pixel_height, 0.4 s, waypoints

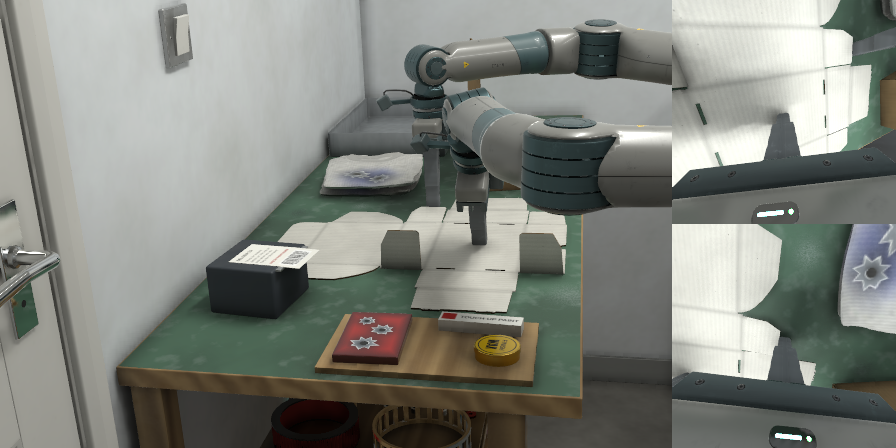R 150 524 1634, 0 100 0, 25 0 97, 0. L 207 527 1426, 10 91 40, 23 -42 88, 0. Base. Camera 543, -2 32 95, 100 7 0

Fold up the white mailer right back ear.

R430184055499500500501 L479244001499500500501 B500500500
